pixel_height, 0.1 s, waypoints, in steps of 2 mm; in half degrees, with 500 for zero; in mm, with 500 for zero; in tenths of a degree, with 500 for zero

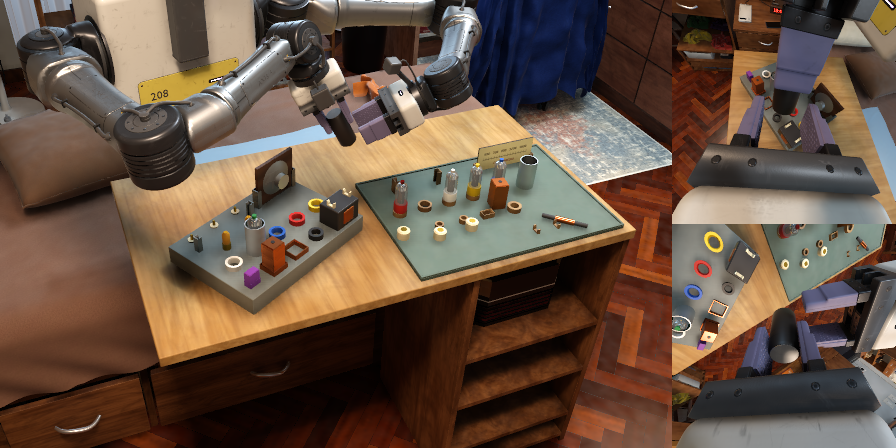R 11 722 1217, 43 90 8, 88 -44 18, 33. L 64 741 1225, -88 44 -18, -20 0 98, 46. Base. Camera 1829, 1 62 78, 100 -1 0

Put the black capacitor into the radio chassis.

R334127544500501501468 L398138533504493482494 B500500500
